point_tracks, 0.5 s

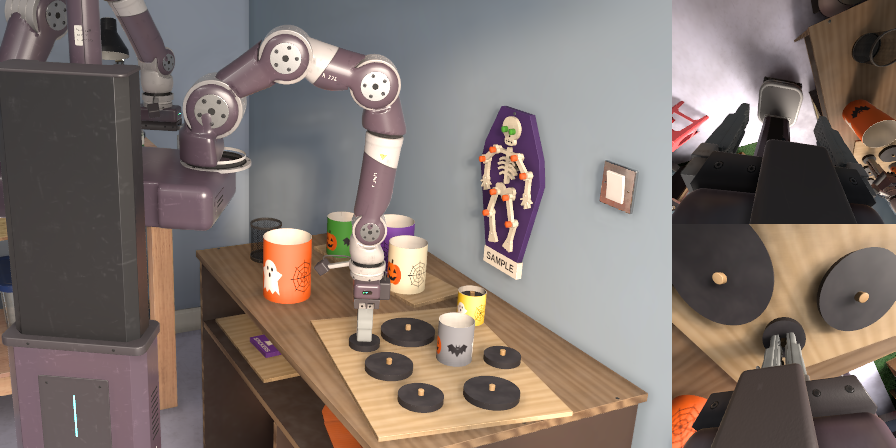R 56 215 1729, -3 94 33, 0 33 -94, 9. L -401 -147 1994, -3 94 33, 99 6 -8, 94. Base. Camera 807, 3 -94 -33
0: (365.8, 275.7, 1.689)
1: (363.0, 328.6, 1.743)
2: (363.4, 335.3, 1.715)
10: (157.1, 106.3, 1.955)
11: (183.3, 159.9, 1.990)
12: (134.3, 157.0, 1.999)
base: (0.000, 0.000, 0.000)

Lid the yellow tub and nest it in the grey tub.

0: (380.7, 254.9, 1.691)
1: (378.8, 309.3, 1.741)
2: (379.8, 313.7, 1.722)
10: (157.0, 106.3, 1.955)
11: (183.3, 159.9, 1.990)
12: (134.3, 157.0, 1.999)
